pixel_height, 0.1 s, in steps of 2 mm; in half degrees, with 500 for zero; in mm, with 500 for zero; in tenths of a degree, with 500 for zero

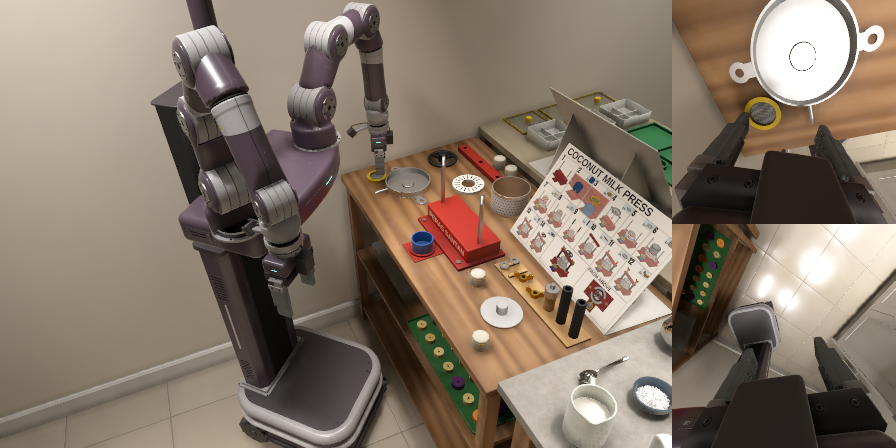R -157 747 721, 1 100 0, -45 0 -89, 78. L 45 985 1526, 0 100 -1, -8 -1 -100, 90. Base. Camera 1831, -7 63 78, 99 11 0

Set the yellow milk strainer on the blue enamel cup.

R296293542500500500500 L376163412501494500500 B500500500
